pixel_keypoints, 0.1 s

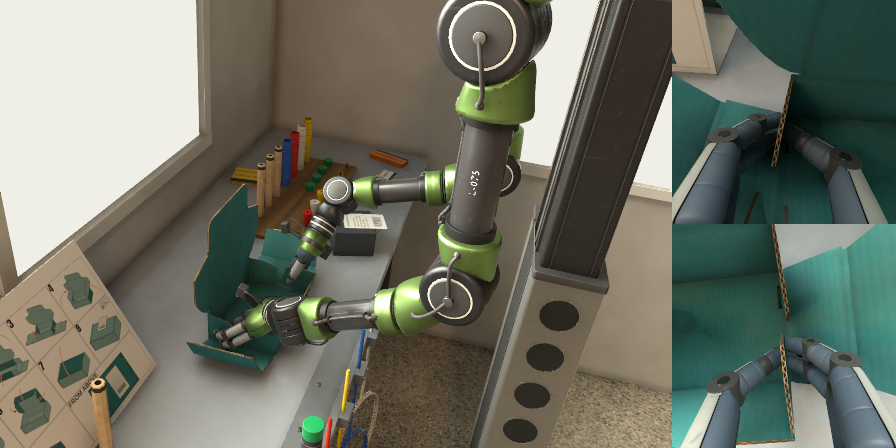R -105 129 1497, -44 72 54, 27 -47 84, 0, tips 0 -6 144, 12 8 145, -12 8 147. L -234 229 1326, -80 38 47, 28 -46 84, 0, tips 0 5 143, 12 -8 146, -12 -10 147. Base. Camera 920, 9 -86 -51

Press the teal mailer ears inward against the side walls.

R476527500454583500456576500t500522487i500483492m500476487 L428637496390659500385667500t500480489i500517492m500523488 B500500500
